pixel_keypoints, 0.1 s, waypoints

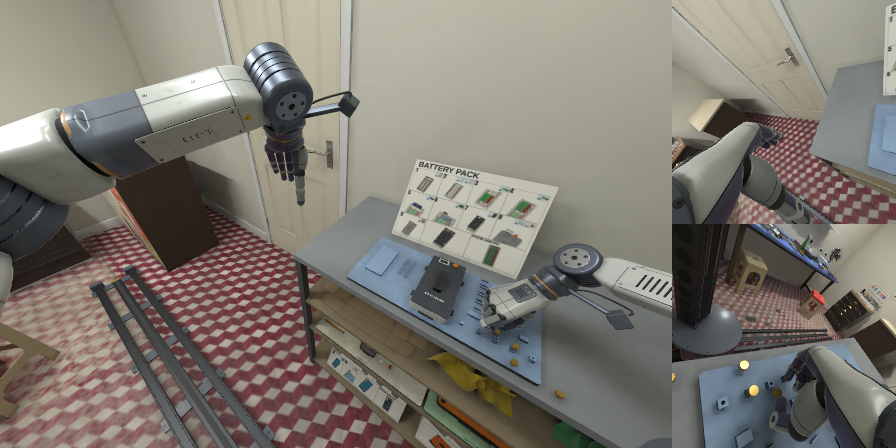R 391 255 544, 0 81 58, -100 5 -7, 13, tips 18 27 106, 18 67 108, 7 43 74, -10 40 66, -22 39 59. L -83 -82 490, 0 81 58, 23 57 -79, 96, tips 15 12 123, 21 -106 124, 4 -106 125, -13 -107 122, -28 -104 102. Base. Camera 560, 0 -81 -58

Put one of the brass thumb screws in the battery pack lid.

R683610499667655498651655501t500500500m500500500r500500500l500500500 L455356500 B500500500
